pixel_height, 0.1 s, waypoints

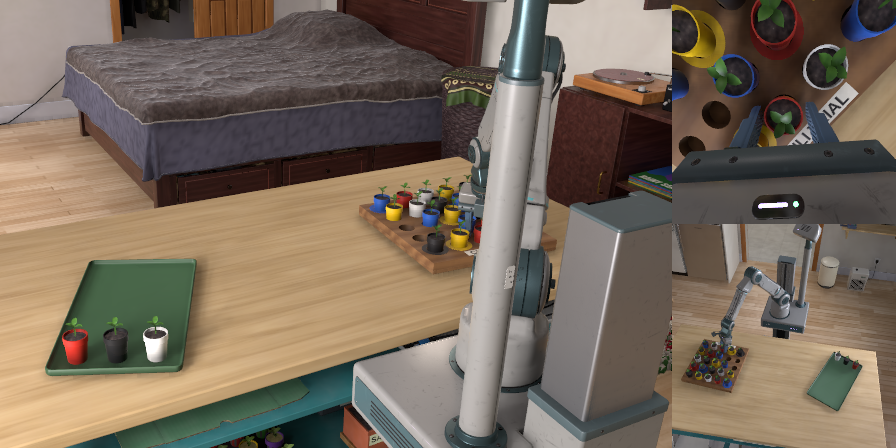R 363 730 1648, 9 97 24, 94 0 -35, 52. Base. Camera 779, 1 40 92, 100 -3 0

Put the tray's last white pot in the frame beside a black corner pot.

R483214096500500500500 B500500501
